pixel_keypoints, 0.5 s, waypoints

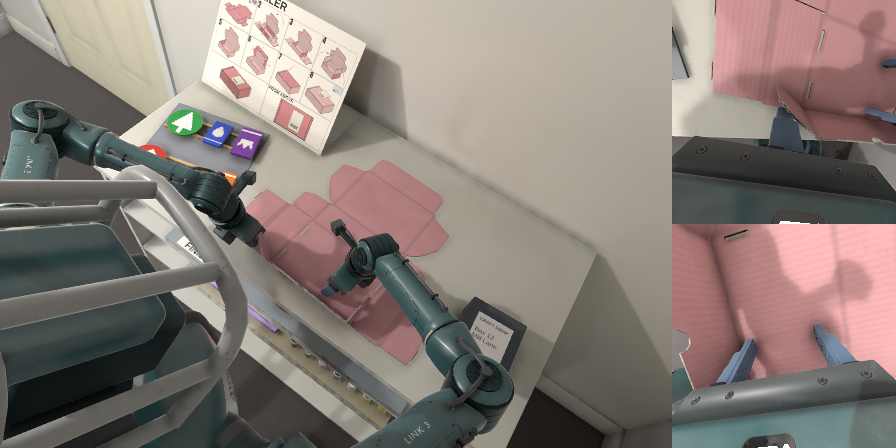R 7 118 1049, -33 32 89, 62 -64 46, 80. L -181 36 1035, 20 43 88, 77 49 -42, 0. Base. Camera 968, 9 -52 -85

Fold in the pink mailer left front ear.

R522560507487605504516557508 L426497487449538487440528489
